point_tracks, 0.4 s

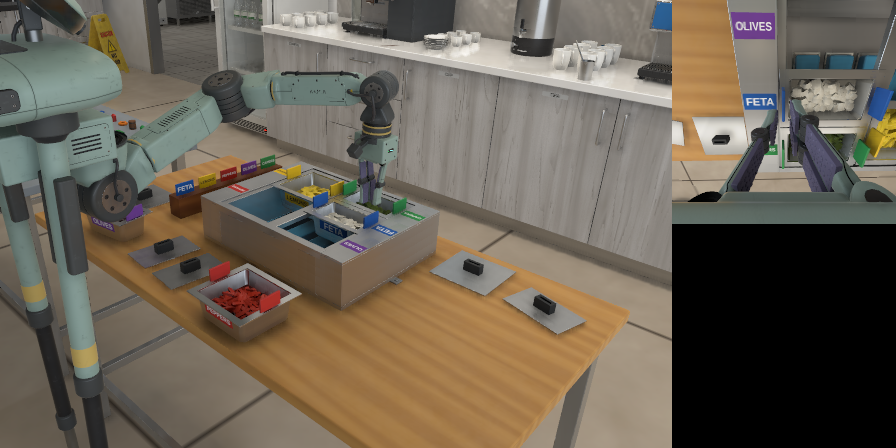R 83 -65 1385, -3 89 46, -74 -33 59, 15. Base. Camera 750, 2 -90 -44
0: (374.6, 144.7, 1.330)
1: (377.3, 196.7, 1.375)
2: (365.5, 192.0, 1.396)
base: (0.000, 0.000, 0.000)

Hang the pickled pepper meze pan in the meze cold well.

0: (374.5, 144.7, 1.330)
1: (377.2, 196.8, 1.375)
2: (365.4, 192.1, 1.396)
base: (-0.024, -0.007, 0.000)
